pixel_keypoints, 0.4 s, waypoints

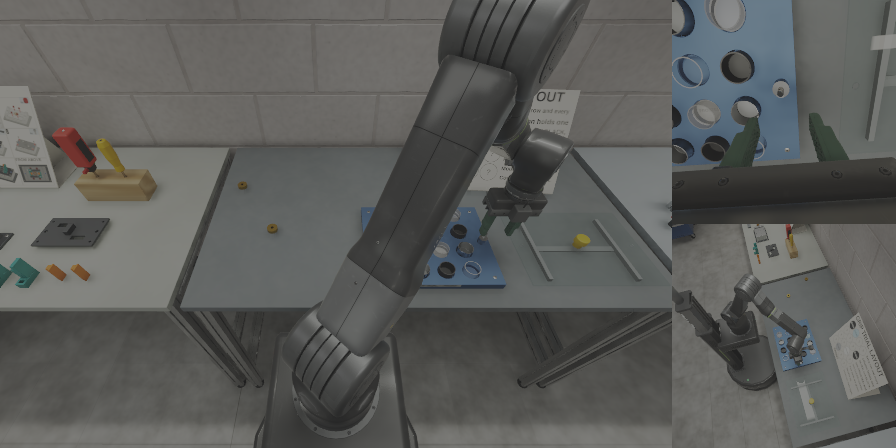R 392 15 747, -1 66 75, 100 0 1, 52. Base. Head 0 49. Camera 670, 0 -66 -75

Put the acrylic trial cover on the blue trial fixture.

R753448506709502505738503505 B500500500 E499500
